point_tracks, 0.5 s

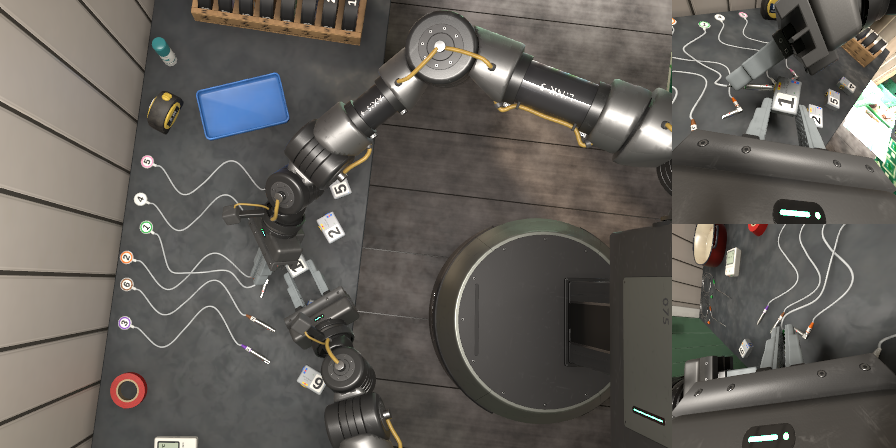R -133 89 1287, -34 71 62, -39 -70 59, 6. L -60 87 1285, -38 -72 58, 86 -51 -7, 34. Base. Camera 1372, 0 -8 -100
0: (278.4, 225.1, 1.213)
1: (260.7, 279.6, 1.280)
2: (255.8, 268.6, 1.295)
10: (326.6, 328.9, 1.216)
11: (313.8, 265.2, 1.283)
12: (287.0, 281.2, 1.287)
base: (0.000, 0.000, 0.000)

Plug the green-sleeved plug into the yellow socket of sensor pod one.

0: (272.3, 225.9, 1.213)
1: (255.5, 280.6, 1.279)
2: (251.5, 272.2, 1.291)
10: (323.8, 329.9, 1.217)
11: (300.5, 272.7, 1.286)
12: (290.9, 279.0, 1.287)
